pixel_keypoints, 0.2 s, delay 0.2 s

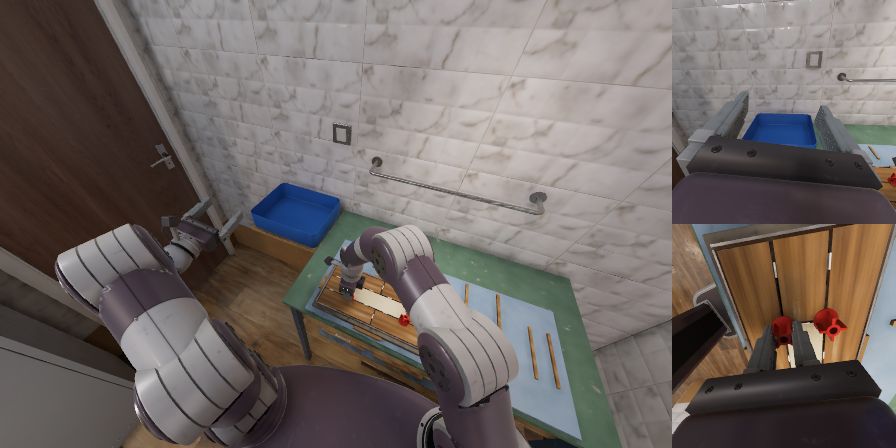R 49 251 813, 0 72 70, 38 -64 66, 26. L -326 -41 647, 34 -71 62, 92 37 -8, 94. Base. Camera 823, 0 -72 -70

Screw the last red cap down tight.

R514574500506608504519596496 L356524500404488500370467500 B500500500
